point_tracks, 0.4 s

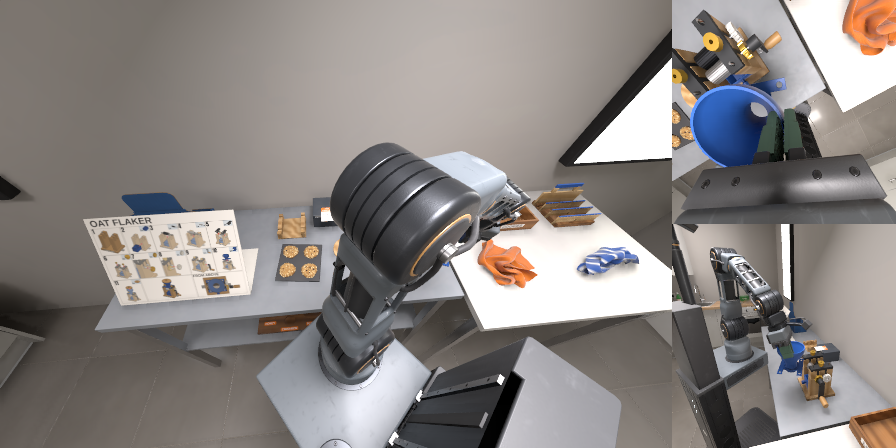R 327 28 596, 10 41 91, 95 23 -21, 6. Base. Head -44 49. Camera 742, 0 -65 -76
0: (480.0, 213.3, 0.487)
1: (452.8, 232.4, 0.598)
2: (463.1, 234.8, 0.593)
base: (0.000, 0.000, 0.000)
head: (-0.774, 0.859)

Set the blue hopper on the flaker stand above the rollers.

0: (455.7, 181.2, 0.521)
1: (432.1, 205.4, 0.631)
2: (439.5, 205.8, 0.630)
